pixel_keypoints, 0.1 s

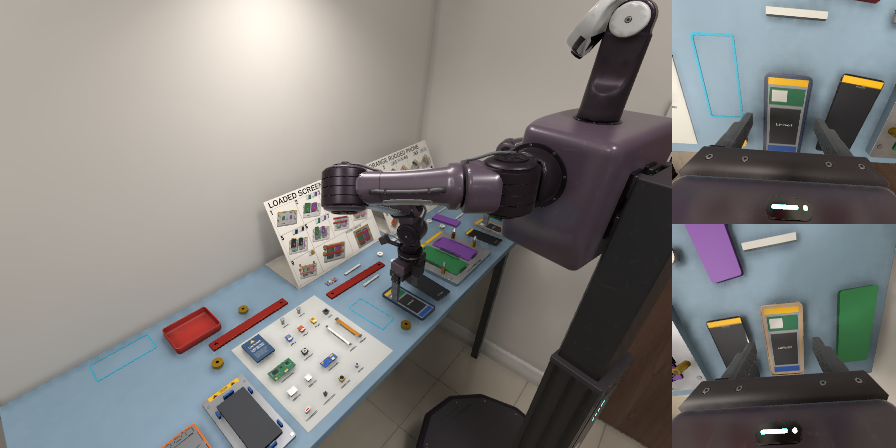R 628 -26 1441, 1 86 51, 75 -34 56, 80. L 209 197 1073, 1 86 51, 71 -36 60, 88. Base. Camera 774, -1 -86 -51

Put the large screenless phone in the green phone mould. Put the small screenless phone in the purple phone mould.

R659456507646502507658489507 L571557510577591510557617510 B500500500
